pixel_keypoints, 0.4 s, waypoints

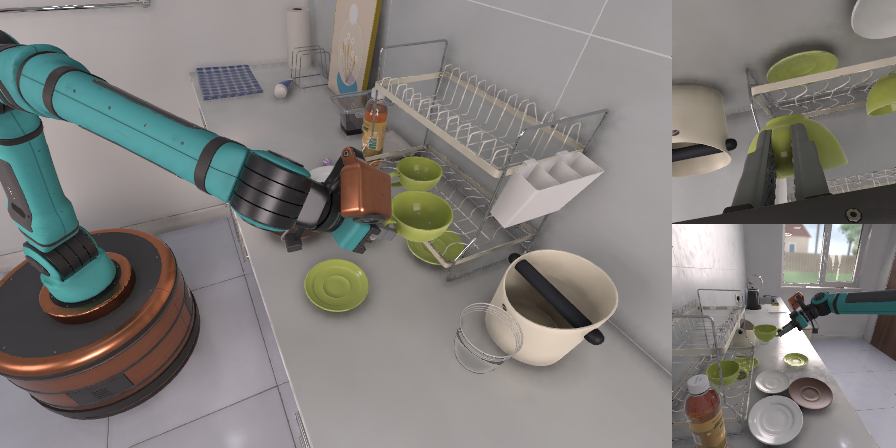R 82 9 567, 72 22 66, -41 -62 67, 14. Camera 1388, 2 -73 -68

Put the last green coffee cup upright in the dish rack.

R508449583557482581551472563
